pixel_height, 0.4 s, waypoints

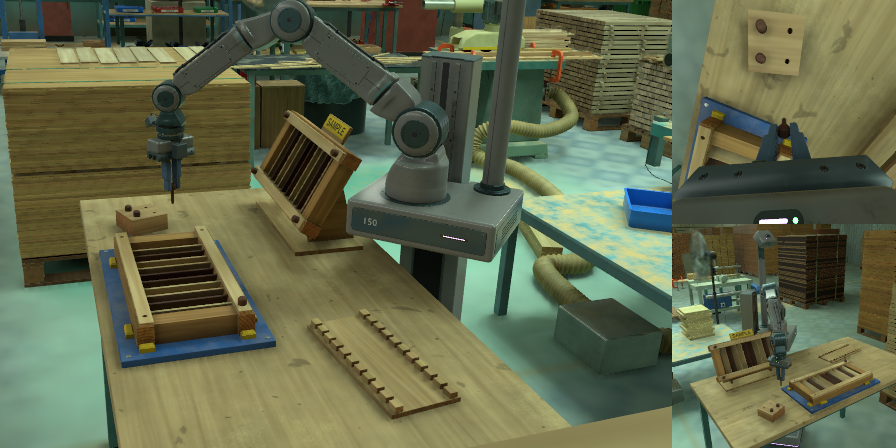R -385 606 1852, 0 100 0, 65 0 76, 16. Base. Camera 754, 1 35 94, 100 -4 0

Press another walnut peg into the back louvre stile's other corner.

R196192157499499499484 B500500500
